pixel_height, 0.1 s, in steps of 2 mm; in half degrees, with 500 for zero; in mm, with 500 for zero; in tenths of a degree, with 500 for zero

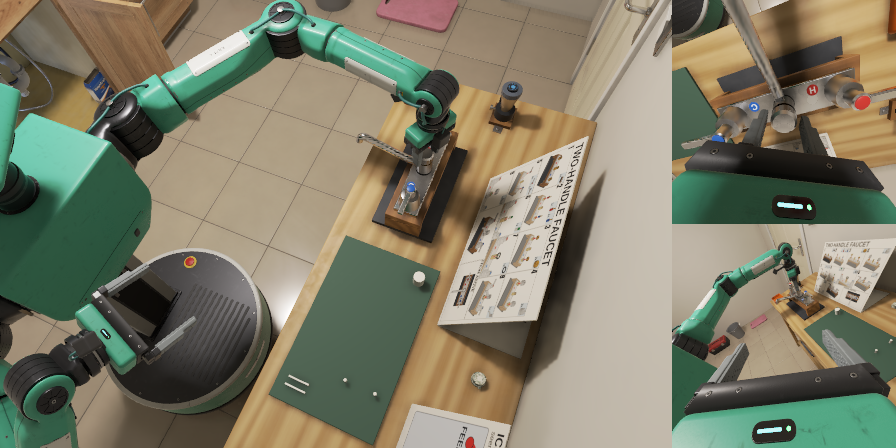R -337 757 248, 61 35 71, 68 23 -69, 110. L 140 984 659, 0 100 -1, 78 1 62, 47. Base. Camera 1937, -7 90 44, 100 7 0

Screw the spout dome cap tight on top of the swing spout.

R164296590500500500500 L425153477500500500460 B500500500
